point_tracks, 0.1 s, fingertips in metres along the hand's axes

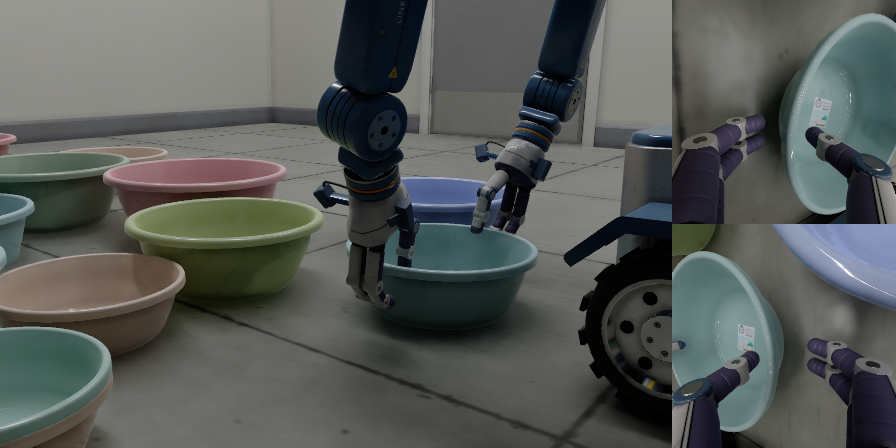R 234 11 1015, -44 90 -3, 55 29 78, 50, tips 0 -35 145, 12 33 146, -12 33 146. L 69 68 818, 18 75 64, 55 -62 56, 42, tips 0 31 145, 12 -28 146, -12 -28 147. Camera 330, 0 -97 -23
0: (519.9, 160.4, 1.018)
1: (477.8, 223.3, 0.988)
2: (494.7, 236.3, 1.042)
3 thumb: (0.000, -0.035, 0.145)
4 index: (0.012, 0.033, 0.146)
5 middle: (-0.012, 0.033, 0.146)
10: (376.7, 203.8, 0.741)
11: (402.6, 261.5, 0.835)
12: (377.6, 294.5, 0.800)
13 thumb: (0.000, 0.031, 0.145)
14 index: (0.012, -0.028, 0.146)
15 middle: (-0.012, -0.028, 0.147)

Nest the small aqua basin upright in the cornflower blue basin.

0: (519.0, 169.6, 1.023)
1: (476.9, 232.4, 0.992)
2: (493.7, 244.8, 1.047)
10: (381.0, 207.1, 0.736)
11: (404.2, 260.6, 0.836)
12: (376.1, 298.4, 0.797)
13 thumb: (0.000, 0.035, 0.145)
14 index: (0.012, -0.033, 0.146)
15 middle: (-0.012, -0.033, 0.146)
